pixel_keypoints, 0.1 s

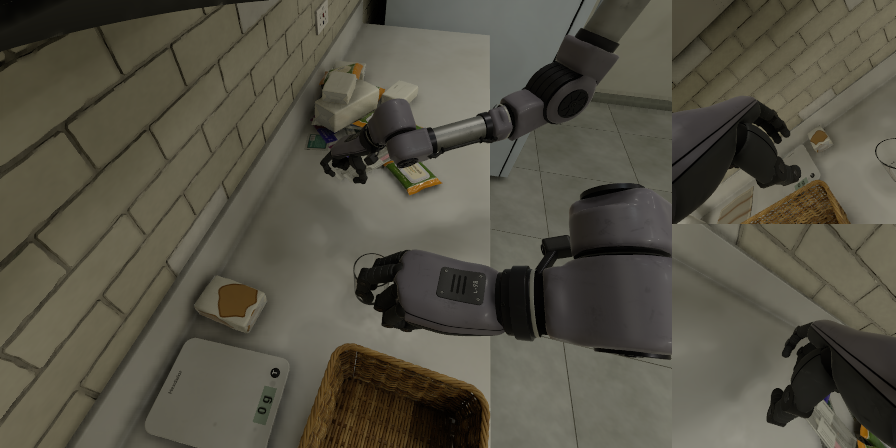R 23 -118 876, 0 63 77, -87 -38 31, 30, tips 15 15 111, 24 77 112, 5 44 74, -11 40 66, -27 37 59. L 70 94 421, -36 47 81, 86 50 9, 43, tips 15 -18 125, 23 -76 126, 5 -76 125, -11 -40 66, -27 -37 59. Base. Camera 1587, -2 -63 -77

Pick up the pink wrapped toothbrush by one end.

R514363539519424535506414535t500504499i500497500m500500500r500500499l500501499 L619540572569604557538564557t500492499i500505499m500504499r500500499l500499499 B500500500
